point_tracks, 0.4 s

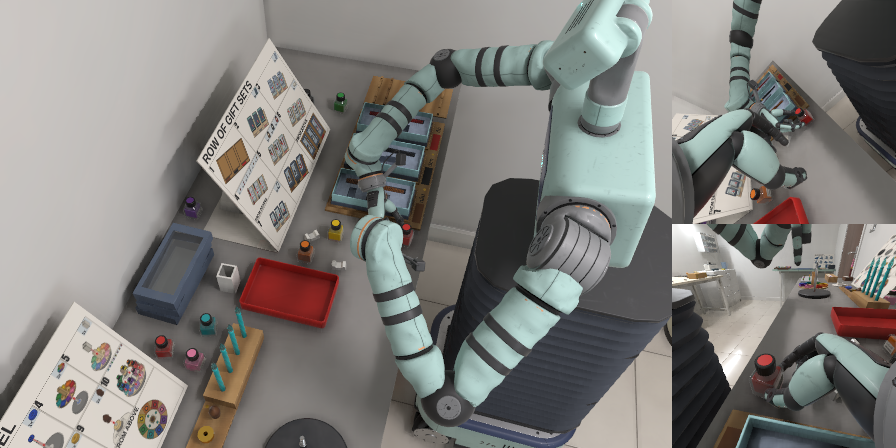R 145 19 1397, 65 67 37, -42 72 -55, 16, tips 12 19 104, 14 59 105, 5 37 59. L 99 62 1205, 1 61 79, -19 78 -60, 23, tips 13 -14 104, 13 -64 105, 6 -37 62. Base. Camera 1142, 0 -61 -79
0: (365.1, 195.8, 1.352)
1: (400.5, 225.7, 1.407)
2: (394.8, 237.1, 1.387)
3: (0.012, 0.019, 0.104)
4: (0.014, 0.059, 0.105)
5: (0.005, 0.037, 0.059)
10: (388.9, 217.0, 1.110)
11: (383.4, 263.1, 1.192)
12: (386.4, 245.4, 1.218)
13: (0.013, -0.014, 0.104)
14: (0.013, -0.064, 0.105)
15: (0.006, -0.037, 0.062)
base: (0.000, 0.000, 0.000)

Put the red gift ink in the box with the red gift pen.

0: (365.1, 194.5, 1.349)
1: (399.4, 226.8, 1.400)
2: (396.0, 233.5, 1.388)
3: (0.014, 0.040, 0.099)
4: (0.016, 0.040, 0.100)
5: (0.005, 0.037, 0.054)
10: (388.8, 217.0, 1.110)
11: (383.3, 263.1, 1.192)
12: (386.4, 245.5, 1.218)
base: (0.000, 0.000, -0.001)
